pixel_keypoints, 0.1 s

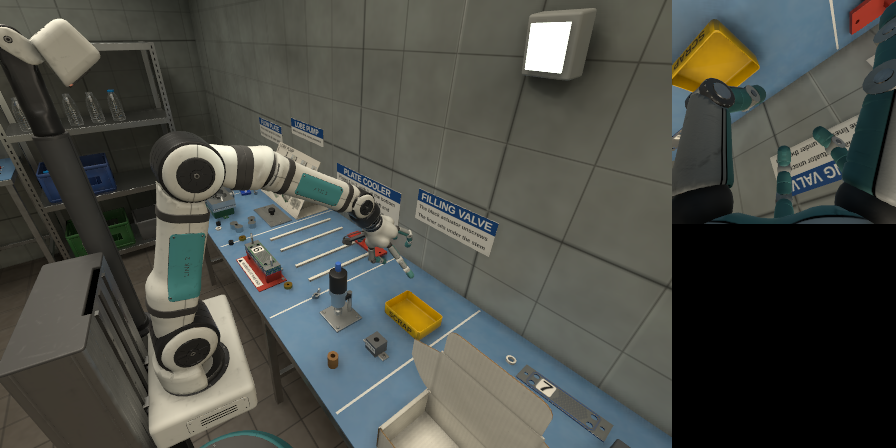R 173 77 984, 48 52 70, 66 -75 10, 74, tips 0 -45 147, 112 -36 130, 26 36 146, -26 37 146, -109 -35 133. Base. Camera 786, 0 -86 -51

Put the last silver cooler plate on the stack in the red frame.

R540506499546551500564521499t500499500i500500500m499500500r500500500l496499496 B515439500
